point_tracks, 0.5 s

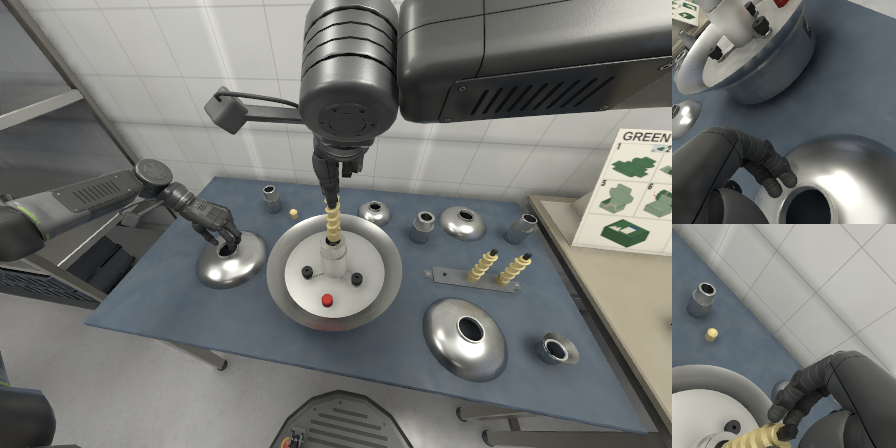R -8 -49 373, 2 68 74, -7 -73 68, 19, tips 14 30 124, 23 63 125, 6 65 125, -10 43 56, -22 42 51. L -313 52 625, 4 68 73, -98 -10 15, 38, tips 16 -20 124, 24 -73 126, 6 -74 125, -10 -40 66, -22 -39 59. Base. Head 10 39. Camera 557, -2 -68 -74
0: (326.2, 120.4, 0.284)
1: (330.6, 201.2, 0.360)
2: (329.3, 186.2, 0.386)
3: (0.014, 0.030, 0.124)
4: (0.023, 0.063, 0.125)
5: (0.006, 0.065, 0.125)
6: (-0.010, 0.043, 0.056)
7: (-0.022, 0.042, 0.051)
10: (202.1, 210.8, 0.537)
11: (213.3, 240.6, 0.629)
12: (232.3, 243.0, 0.620)
13: (0.016, -0.020, 0.124)
14: (0.024, -0.073, 0.126)
15: (0.006, -0.074, 0.125)
16: (-0.010, -0.040, 0.066)
17: (-0.022, -0.039, 0.059)
base: (0.000, 0.000, 0.000)
head: (0.175, 0.682)

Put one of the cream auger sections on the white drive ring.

0: (325.7, 127.5, 0.293)
1: (329.3, 202.5, 0.372)
2: (328.5, 193.3, 0.389)
3: (0.015, 0.040, 0.122)
4: (0.023, 0.058, 0.123)
5: (0.006, 0.061, 0.123)
6: (-0.011, 0.042, 0.056)
13: (0.015, -0.020, 0.124)
16: (-0.010, -0.040, 0.065)
17: (-0.022, -0.039, 0.060)
